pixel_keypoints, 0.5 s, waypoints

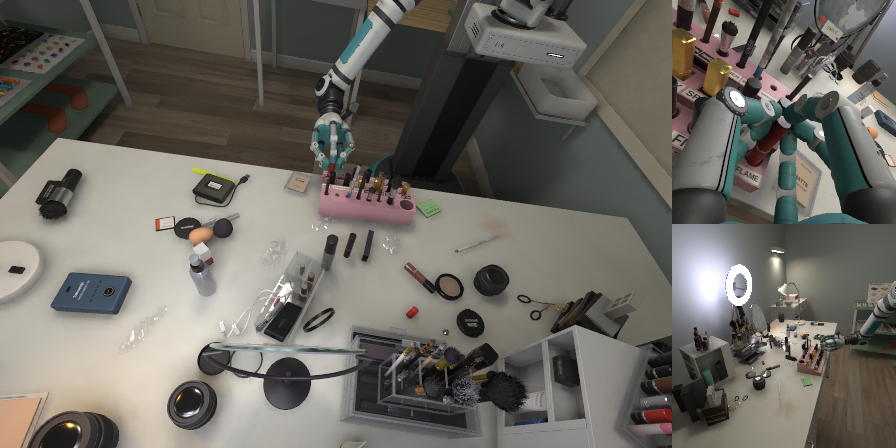R -9 -163 825, 3 93 -38, -98 11 19, 17, tips 0 -17 143, 13 -4 141, 9 11 142, -6 16 143, -17 -10 144. Base. Camera 661, 14 -59 -80

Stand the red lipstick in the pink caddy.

R494355502500409511490411509t500500500i500500500m499500499r499493498l504506497 B500500500
